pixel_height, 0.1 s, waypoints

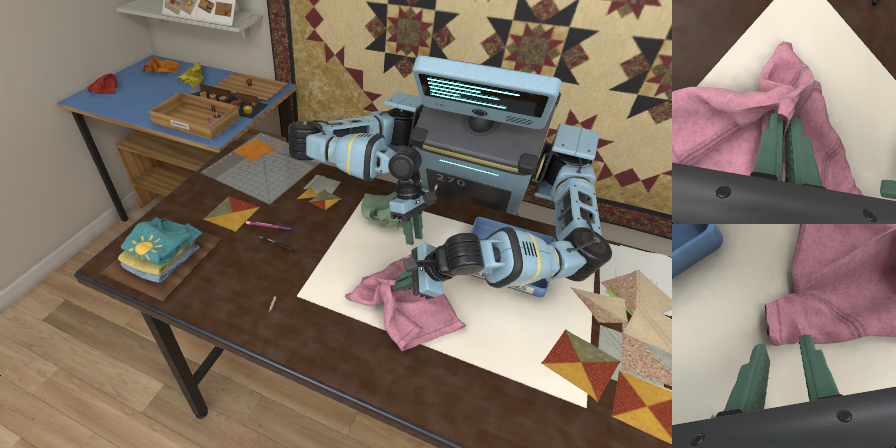R 203 834 852, 16 93 -34, -72 -12 -68, 29. L 141 819 678, -55 78 28, 5 -31 95, 5. Base. Camera 900, -1 68 74, 100 1 0

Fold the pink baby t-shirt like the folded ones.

R413236067 L398285081505492498502 B500500500
